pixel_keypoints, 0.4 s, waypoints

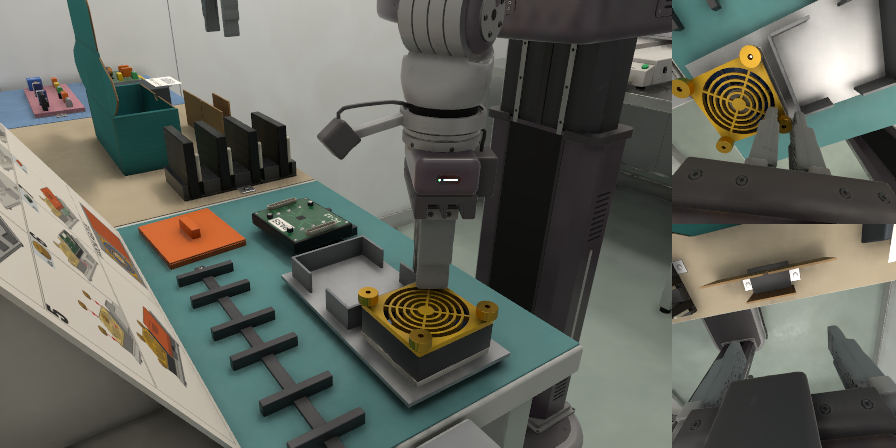R -222 -382 1031, 2 89 45, -52 -37 77, 94. L 88 41 498, 1 90 44, 3 -44 90, 17. Base. Camera 1173, -2 -90 -45

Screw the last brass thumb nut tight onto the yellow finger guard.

R378121500 L602380498600558478586569521 B500500500
